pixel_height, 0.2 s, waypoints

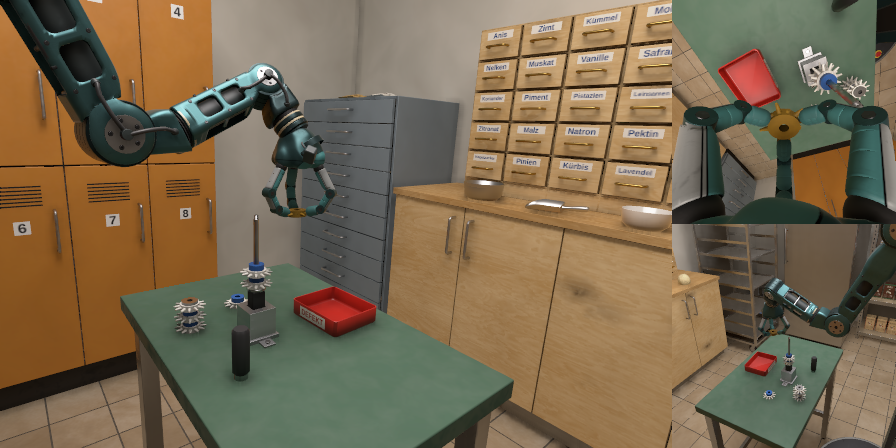R -68 164 756, 0 100 -1, -98 0 22, 37, tips 0 -26 136, 24 14 136, -24 14 137. Base. Camera 391, 1 23 97, 100 -4 0

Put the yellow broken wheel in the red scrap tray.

R320228196500508499485t500502498i492495496m508495496 B500500500
